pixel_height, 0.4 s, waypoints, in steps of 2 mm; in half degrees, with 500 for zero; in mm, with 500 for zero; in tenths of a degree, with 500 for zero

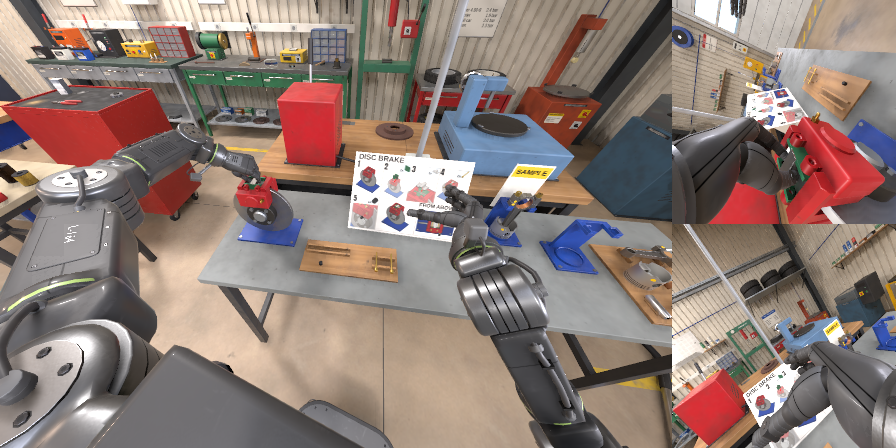R 178 269 317, -51 23 83, 84 -9 54, 81, tips 13 -10 103, 18 89 104, 3 90 105, -11 90 102, -24 88 86. L -265 426 605, 12 90 43, -99 7 13, 5, tips 12 -27 104, 13 -53 106, 6 -37 57, -8 -34 51, -18 -34 46. Base. Camera 1461, 0 72 69, 100 0 0

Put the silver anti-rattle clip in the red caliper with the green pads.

R431200596500500500500 L253180518500500500507t500505500i500496500m500500500r500500500l500500500 B500500500
